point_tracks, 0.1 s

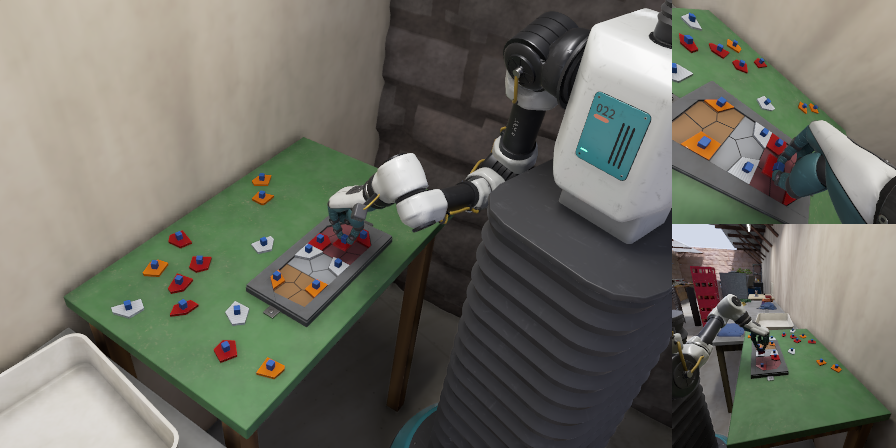R 18 24 1210, -3 74 67, -79 -43 43, 2, tips 15 34 124, 16 57 126, 7 45 65, -10 41 58, -22 41 52. Base. Camera 1726, 3 -77 -64
0: (346.7, 189.0, 1.130)
1: (348.3, 237.0, 1.206)
2: (339.7, 232.3, 1.215)
3: (0.015, 0.034, 0.124)
4: (0.016, 0.057, 0.126)
5: (0.007, 0.045, 0.065)
6: (-0.010, 0.041, 0.058)
7: (-0.022, 0.041, 0.052)
base: (0.000, 0.000, 0.000)

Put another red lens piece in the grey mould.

0: (351.9, 194.6, 1.135)
1: (352.8, 241.9, 1.211)
2: (345.0, 237.6, 1.220)
3: (0.015, 0.040, 0.122)
4: (0.017, 0.050, 0.123)
6: (-0.010, 0.042, 0.058)
7: (-0.021, 0.042, 0.052)
